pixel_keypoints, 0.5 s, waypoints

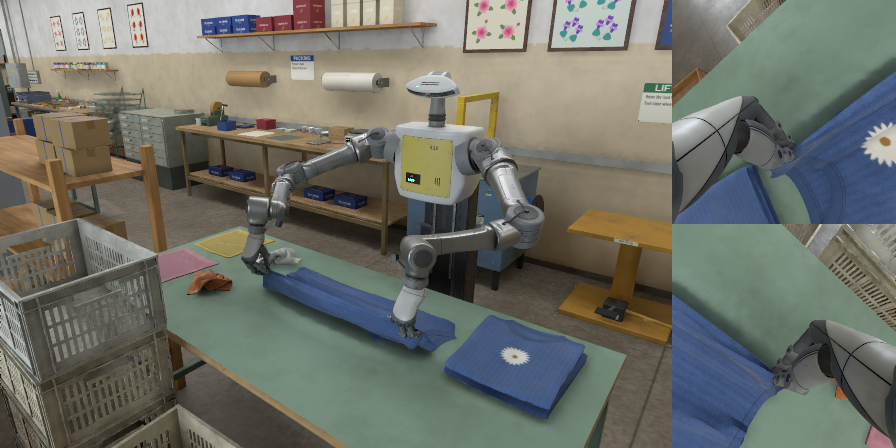R -251 166 1691, 32 71 63, -57 67 -47, 0, tips 17 40 135, 25 54 136, 8 55 137, -11 51 131. L 206 293 1320, 31 71 63, 57 -67 47, 0, tips 17 -41 135, 25 -54 136, 7 -54 135, -11 -51 132. Base. Camera 1600, -1 -94 -33

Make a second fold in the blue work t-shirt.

R407553490423583490419589490t504534485i495480491m497487493r500500500 L554642487566675487563684487t504468485i495520490m499510495r500500500 B500500500
